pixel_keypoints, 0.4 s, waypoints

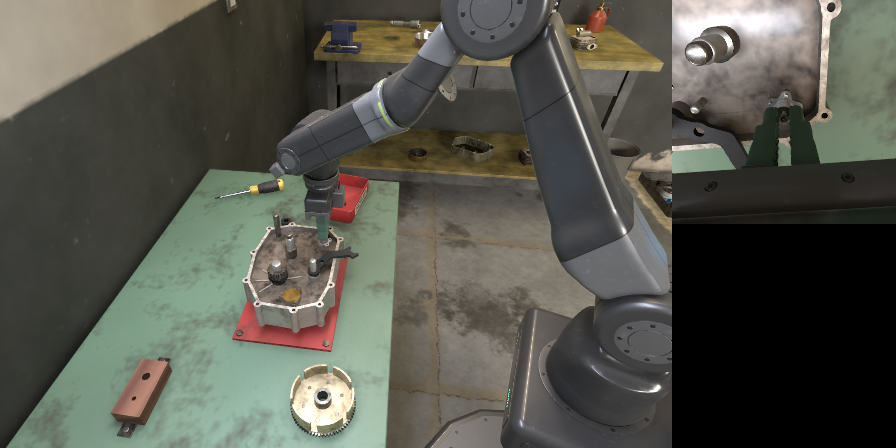R -26 16 857, 1 77 64, 15 -63 76, 9. Camera 676, -1 -77 -64

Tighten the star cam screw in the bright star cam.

R485443503485516507489508499
